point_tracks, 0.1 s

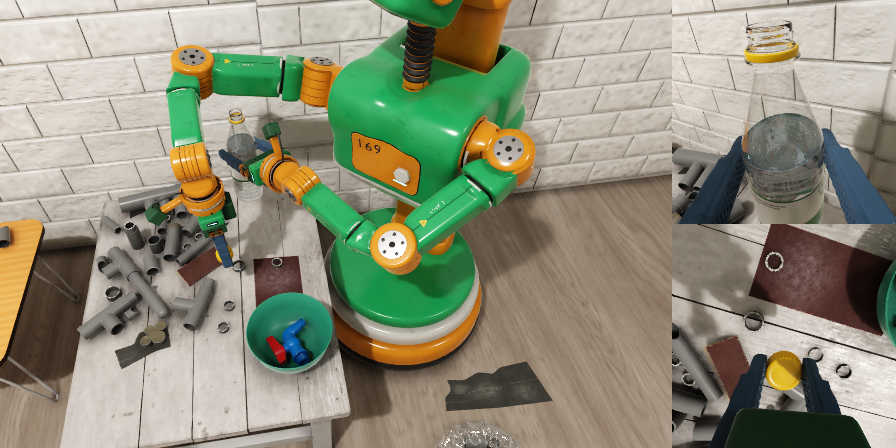R -206 54 936, 5 65 76, 35 70 -62, 30. L -197 -155 1028, -61 -39 69, 78 -46 42, 59. Camera 839, 0 -66 -75
0: (207.9, 208.8, 0.844)
1: (221.0, 242.3, 0.951)
2: (226.7, 262.3, 0.920)
10: (268.5, 165.2, 0.945)
11: (254.4, 139.4, 1.045)
12: (221.1, 155.0, 1.011)

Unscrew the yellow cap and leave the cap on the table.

0: (212.2, 225.6, 0.877)
1: (226.2, 262.0, 0.975)
2: (228.4, 269.9, 0.962)
10: (270.2, 170.1, 0.968)
11: (254.9, 145.2, 1.066)
12: (226.3, 158.6, 1.037)
